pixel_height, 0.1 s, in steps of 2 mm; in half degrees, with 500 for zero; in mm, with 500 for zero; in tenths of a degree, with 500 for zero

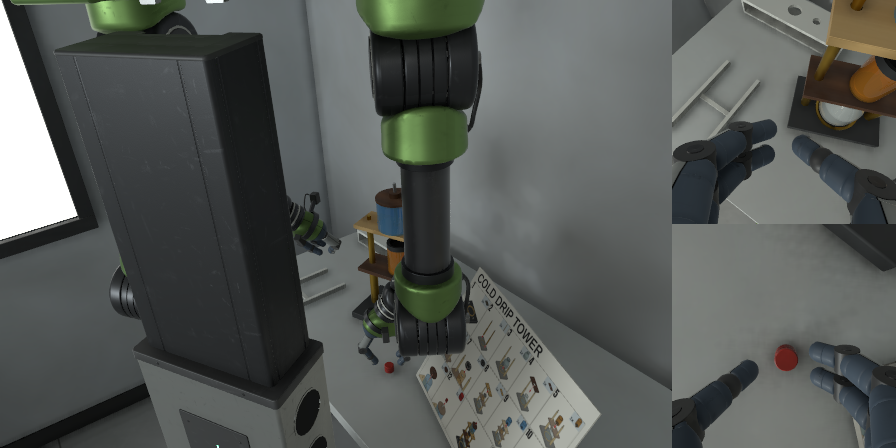R 27 930 1028, 3 99 14, 100 -3 4, 41, tips 0 -30 146, 12 28 147, -12 29 147. L -96 719 1186, 28 82 50, 88 0 -48, 12, tips 0 15 145, 12 -14 146, -12 -14 147. Base. Camera 1690, -5 48 87, 100 10 0

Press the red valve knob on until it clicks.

R387362372500500500496t500502499i500498500m500498500 L324247486t500500500i500500500m500500500 B500500500
